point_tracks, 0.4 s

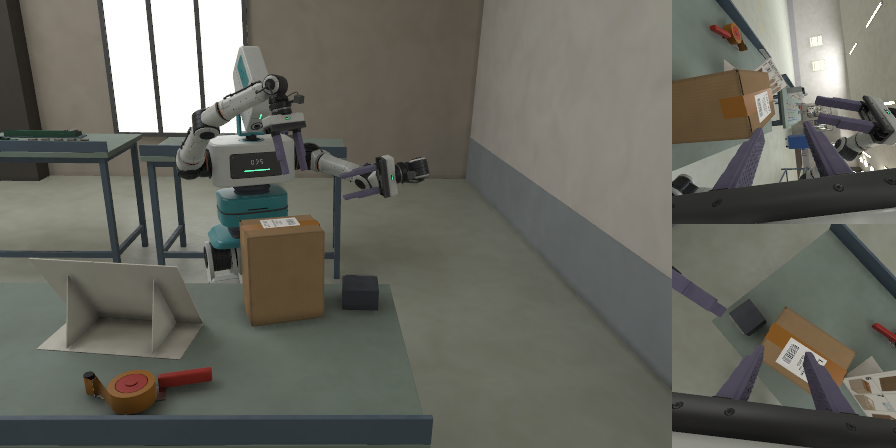R -128 -171 1614, 22 97 8, -74 22 -64, 60. L 31 -120 1674, -94 25 -22, -15 -91 -38, 60. Base. Camera 1592, 1 -94 -34
0: (284.8, 129.2, 1.604)
1: (303.7, 165.6, 1.639)
2: (283.2, 169.6, 1.589)
10: (379.5, 176.8, 1.701)
11: (343.0, 173.5, 1.659)
12: (346.6, 197.1, 1.690)
base: (0.000, 0.000, 0.000)

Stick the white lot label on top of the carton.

done
